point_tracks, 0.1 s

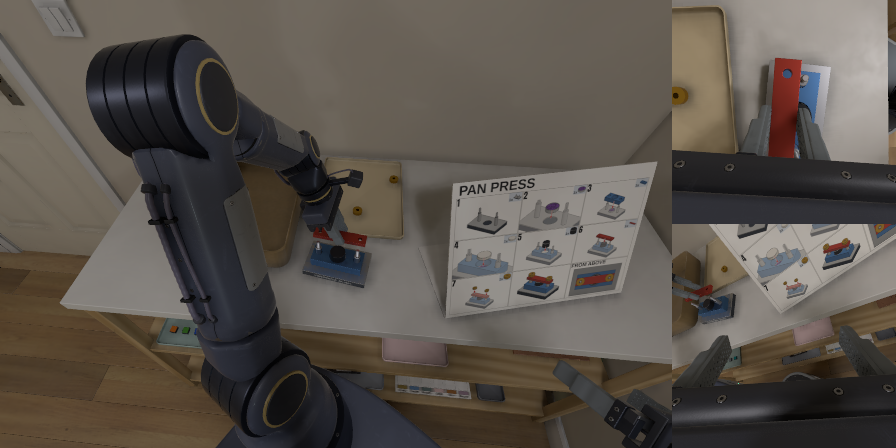R 324 198 394, -12 -18 98, 91 38 18, 110. L 10 21 730, 36 65 66, -24 75 -61, 25. Base. Head 38 51. Camera 686, 0 -63 -78
0: (735.8, 483.1, 0.277)
1: (562.4, 371.6, 0.382)
2: (644.0, 402.6, 0.406)
10: (317.9, 194.3, 0.651)
11: (336.9, 240.6, 0.717)
12: (341.6, 224.8, 0.744)
base: (0.000, 0.000, 0.000)
head: (0.665, 0.887)

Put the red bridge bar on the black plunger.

0: (736.0, 483.6, 0.276)
1: (562.5, 371.8, 0.382)
2: (644.1, 402.8, 0.405)
10: (315.3, 200.4, 0.641)
11: (334.8, 245.9, 0.708)
12: (339.3, 232.3, 0.731)
head: (0.662, 0.887)
